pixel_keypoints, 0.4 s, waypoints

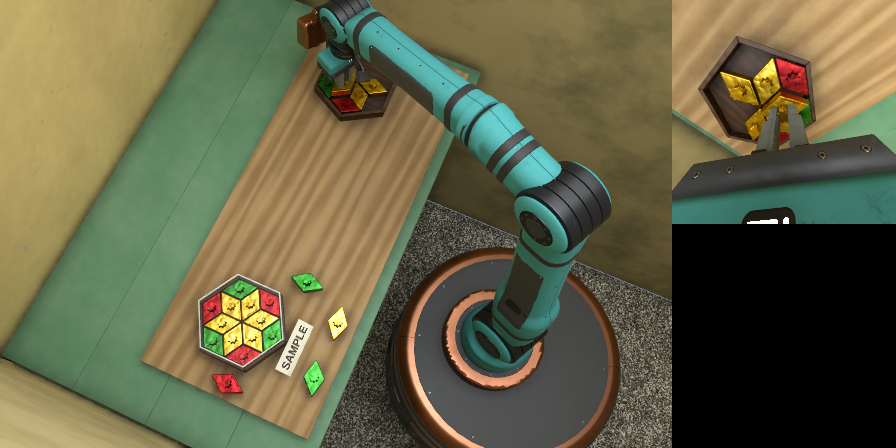R 17 -322 1523, -1 34 94, -79 58 -22, 13. Camera 1403, 2 -34 -94

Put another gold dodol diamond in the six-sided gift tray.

R507237500510279499502288500
